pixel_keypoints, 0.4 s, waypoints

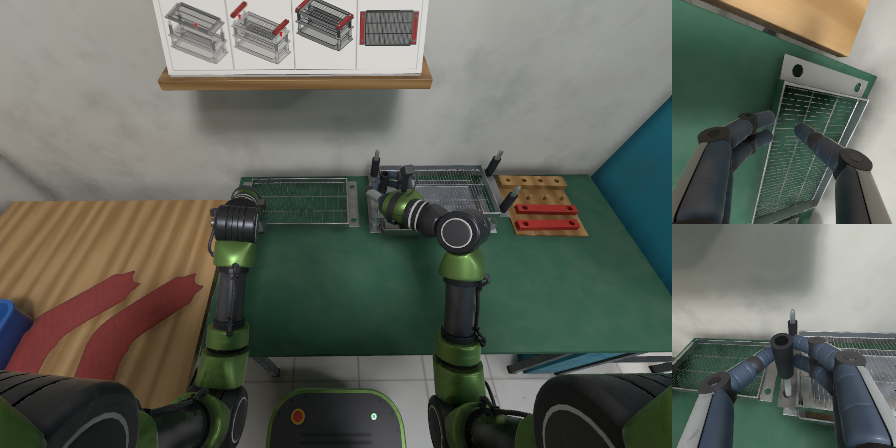R 113 -99 689, -15 -53 83, 99 -14 9, 16, tips 0 -18 145, 12 15 147, -12 16 146. L -214 -17 813, -5 22 97, -15 -97 21, 22, tips 0 20 146, 12 -18 147, -12 -19 146. Base. Head 0 55. Camera 1509, 0 -57 -82

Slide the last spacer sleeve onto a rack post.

R564478515543441514551439512t500508497i500494498m500495498 L411470500420476501422502499t500500500i500500500m500500500 B500500500
